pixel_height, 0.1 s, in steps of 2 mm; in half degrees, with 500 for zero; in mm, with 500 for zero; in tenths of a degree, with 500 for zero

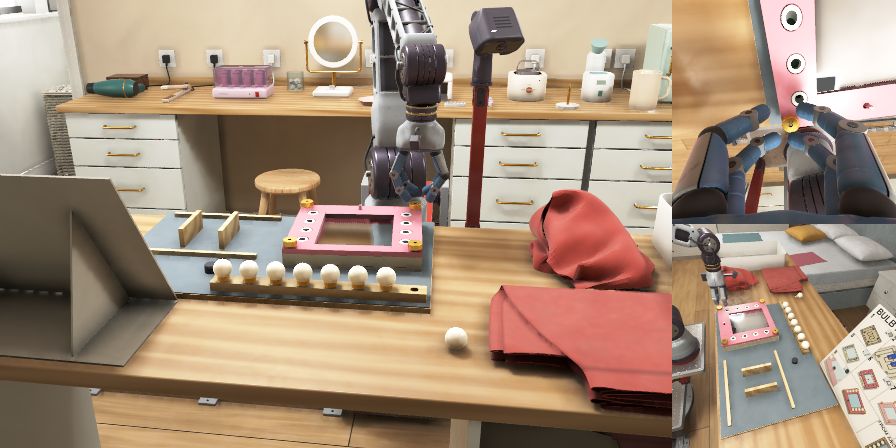R 159 422 1223, 0 100 0, -97 0 23, 28, tips 17 -22 146, 18 21 146, -18 11 143, -18 -11 143. Base. Camera 1314, -1 37 93, 100 2 0

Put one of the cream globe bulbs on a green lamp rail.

R422199449500487500513t501494501i500508501m500516503r500484503 B500500500
